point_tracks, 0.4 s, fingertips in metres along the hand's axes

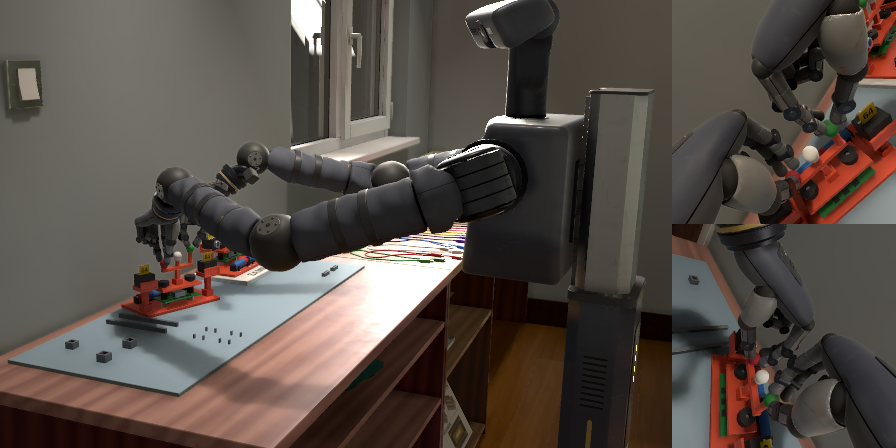R -311 35 1741, -19 97 16, -94 -14 -31, 4, tips 15 37 125, 24 55 126, 7 56 125, -10 40 66, -21 39 59. L -358 68 1694, -6 92 39, 54 35 -77, 5, tips 15 -37 124, 24 -57 125, 6 -57 126, -10 -40 66, -21 -39 59. Base. Camera 551, 2 -98 -21
0: (199.8, 184.9, 1.722)
1: (196.0, 240.1, 1.745)
2: (184.9, 238.6, 1.737)
3 thumb: (0.015, 0.037, 0.125)
4 index: (0.024, 0.055, 0.126)
5 middle: (0.007, 0.056, 0.125)
6 ring: (-0.010, 0.040, 0.066)
7 little: (-0.021, 0.039, 0.059)
10: (162.6, 202.1, 1.648)
11: (166.3, 257.7, 1.685)
12: (161.9, 253.2, 1.704)
13 thumb: (0.015, -0.037, 0.124)
14 index: (0.024, -0.057, 0.125)
15 middle: (0.006, -0.057, 0.126)
16 ring: (-0.010, -0.040, 0.066)
17 little: (-0.021, -0.039, 0.059)
base: (0.000, 0.000, 0.000)

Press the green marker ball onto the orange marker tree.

0: (199.2, 189.9, 1.728)
1: (195.8, 244.9, 1.750)
2: (184.9, 243.6, 1.743)
3 thumb: (0.014, 0.037, 0.124)
4 index: (0.024, 0.056, 0.125)
5 middle: (0.006, 0.056, 0.125)
6 ring: (-0.010, 0.040, 0.067)
10: (162.1, 207.5, 1.651)
11: (166.0, 263.0, 1.687)
12: (161.7, 258.7, 1.705)
14 index: (0.024, -0.056, 0.126)
15 middle: (0.007, -0.054, 0.125)
